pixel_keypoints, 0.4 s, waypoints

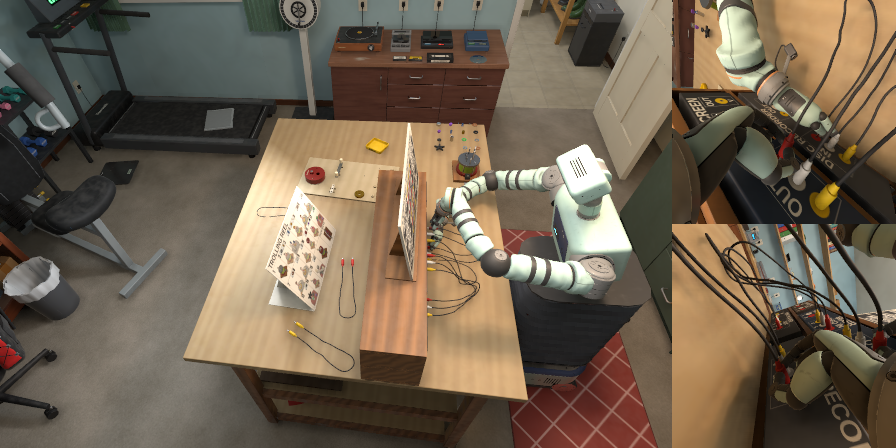R 393 105 1685, -43 82 38, -12 37 -92, 3, tips 14 28 90, 15 48 92, 5 38 52. L 382 22 1602, -40 82 40, -16 37 -92, 2, tips 15 -28 91, 15 -48 92, 6 -38 53. Base. Camera 1413, -6 -65 -76

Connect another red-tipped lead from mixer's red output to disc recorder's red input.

R606501500590535497591536504t500504498i501496498m500500500 L608469501593507504592506497t501495498i501505497m500500500 B500500500
